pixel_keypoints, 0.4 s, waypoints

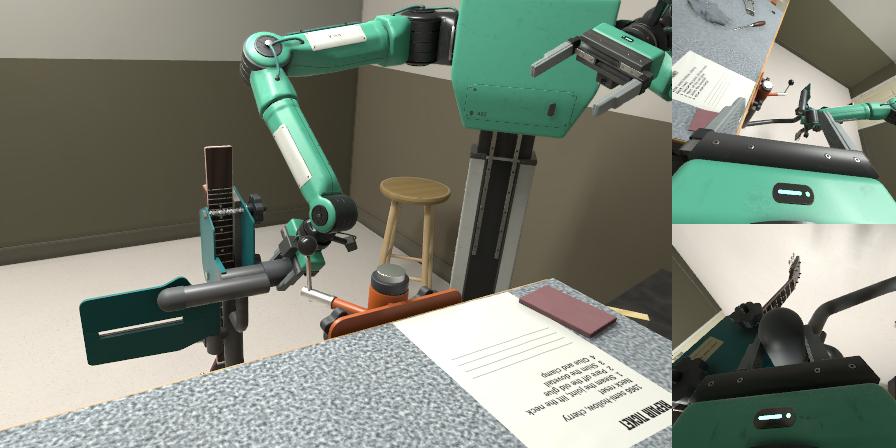R -122 105 1079, -57 60 57, 34 80 -50, 54. L 342 -202 742, -85 51 -15, -49 -63 60, 110. Camera 1309, 6 -92 -38

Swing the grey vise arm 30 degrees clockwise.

R497520516468546523471583525 L791237502698263501765325501
